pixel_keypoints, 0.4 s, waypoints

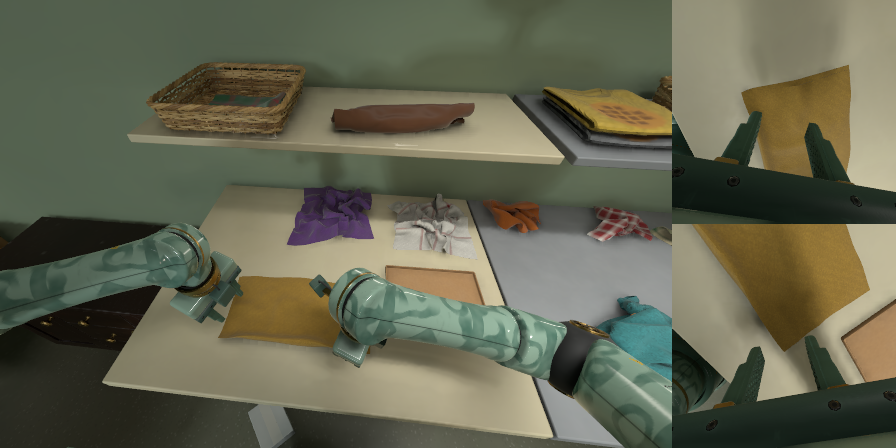R 41 214 502, 2 55 84, 44 -76 48, 46. L -224 165 545, 3 58 81, 44 -74 51, 49. Base. Head 6 46. Camera 1408, 0 -70 -72

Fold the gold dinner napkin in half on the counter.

R501641505487688505516645498 L393547569426575545397608554 B500500500
